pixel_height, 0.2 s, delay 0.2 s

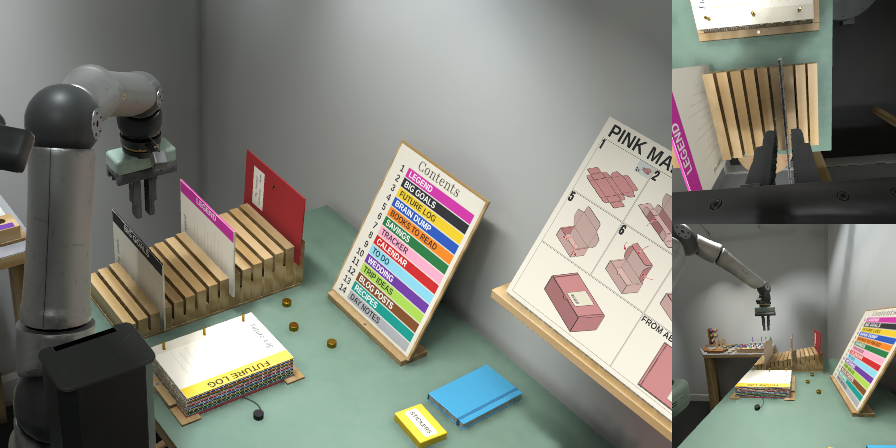R -276 1041 1621, 0 100 0, -83 0 -56, 13. Camera 1282, 3 54 84, 100 -6 0

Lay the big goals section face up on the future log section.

R136229177500500500500
